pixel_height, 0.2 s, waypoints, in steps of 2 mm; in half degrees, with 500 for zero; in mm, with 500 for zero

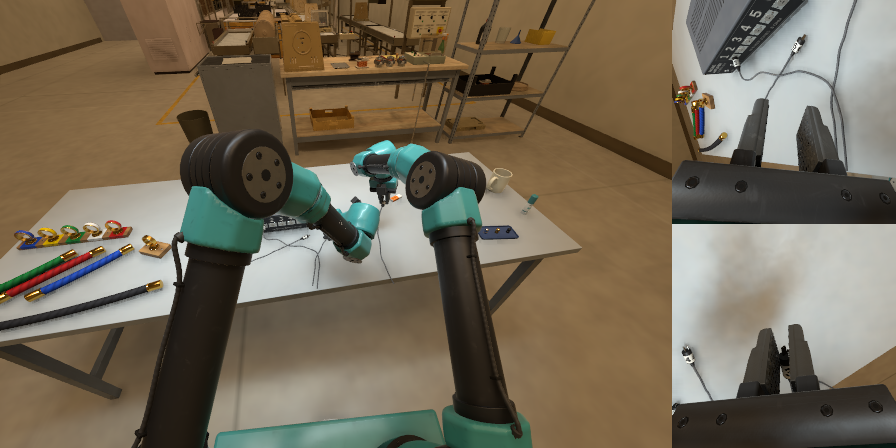R 188 591 763, 19 98 3, 92 -16 -35, 12. L -35 574 577, -56 66 49, 58 74 -33, 30. Camera 1506, 0 69 72, 100 0 0

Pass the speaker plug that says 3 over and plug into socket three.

R379204460497515494488 L338227466510511510500
